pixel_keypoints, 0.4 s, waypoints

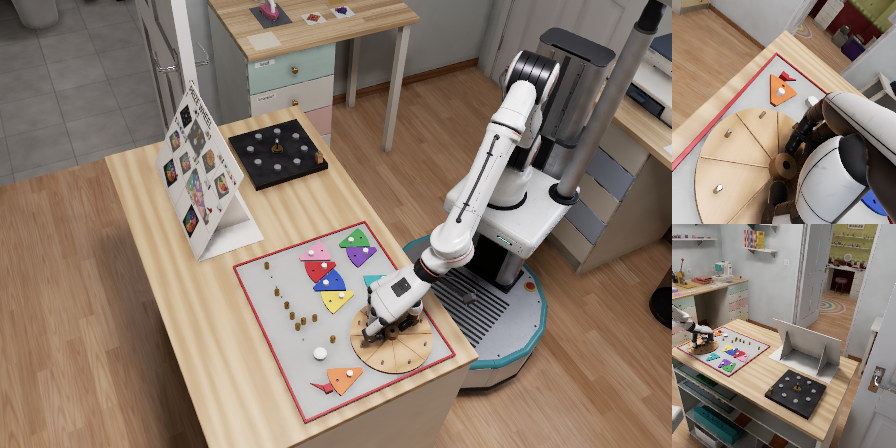R 131 270 1438, -7 67 74, -89 29 -35, 26, tips 24 33 155, 24 99 157, 9 62 105, -14 57 94, -31 55 84. Base. Camera 1267, 5 -66 -75

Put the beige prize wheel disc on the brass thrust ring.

R560621499559657498546666500t500506500i500495500m501501499r500500499l501501500 B500501500
